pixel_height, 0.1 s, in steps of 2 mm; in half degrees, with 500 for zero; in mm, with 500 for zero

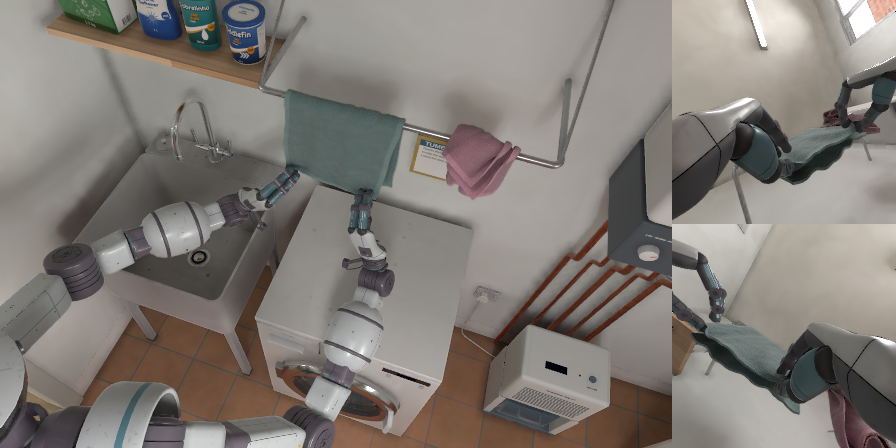R 115 1014 779, 10 -51 85, -39 -81 -45, 8, tips 22 44 154, 30 72 155, 6 72 155. L -84 1006 840, 76 -48 44, -3 65 76, 11, tips 21 -40 153, 30 -71 155, 6 -72 154. Camera 2265, 3 83 56, 100 -4 0

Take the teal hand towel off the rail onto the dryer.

R365196625500500500492t500506500i500495500m500495500 L291175629500500500491t500495500i500506500m500505500
